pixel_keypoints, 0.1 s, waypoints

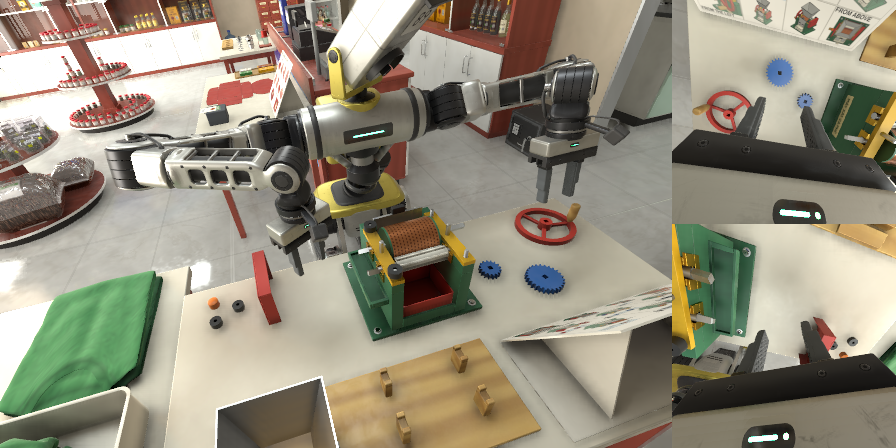R -53 74 656, 12 77 63, -72 50 -48, 47. L 453 -64 678, 16 87 46, -96 24 -13, 50. Base. Camera 661, -11 -77 -63

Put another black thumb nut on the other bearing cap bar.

R418497560442546561425579544 L726366500702458501731447501 B500500500
